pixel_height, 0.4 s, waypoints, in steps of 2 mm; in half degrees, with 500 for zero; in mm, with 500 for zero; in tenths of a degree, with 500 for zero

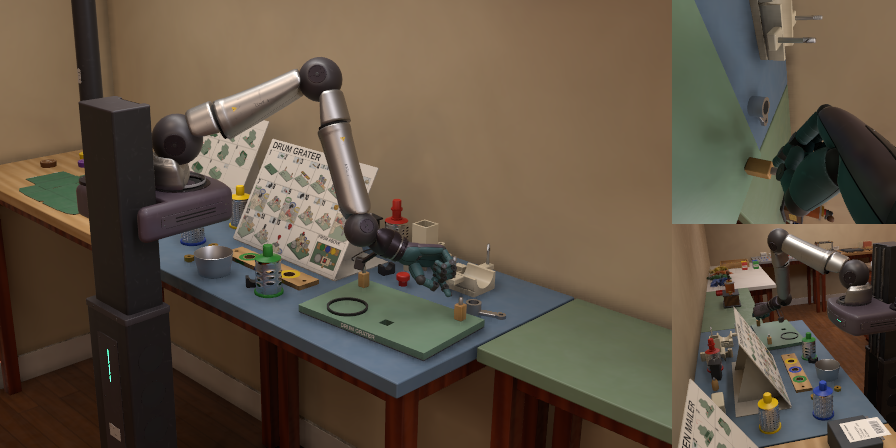R 245 801 1875, 56 65 -51, 71 -6 71, 0, tips 21 44 81, 17 47 124, 6 43 74, -10 40 66, -22 39 60. Base. Camera 1759, 0 32 95, 100 0 0

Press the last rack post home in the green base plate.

R447283488532516505500t500500500i499501500m500500500r500500500l500500500 B500500500
